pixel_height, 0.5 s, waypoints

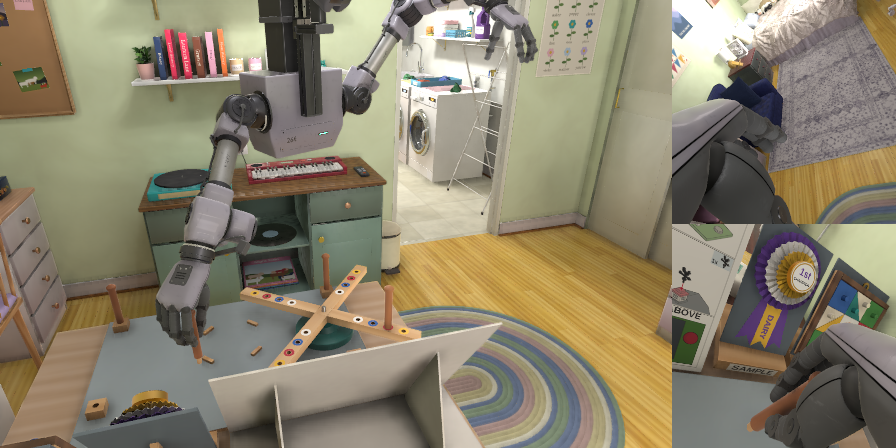R -277 531 672, -2 100 -5, -27 -6 -96, 10, tips 15 34 124, 22 60 125, 5 58 126, -11 53 122, -30 54 109. L 476 111 1345, 0 100 0, -61 0 79, 96, tips 15 12 123, 26 -105 124, 5 -106 125, -16 -106 122, -40 -102 103. Base. Camera 678, -1 42 91, 100 3 0

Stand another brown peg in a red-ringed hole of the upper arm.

R261323147499500500490t501504499i500497499m500498499r500500499l500500500 L505056567500500500500 B500500500
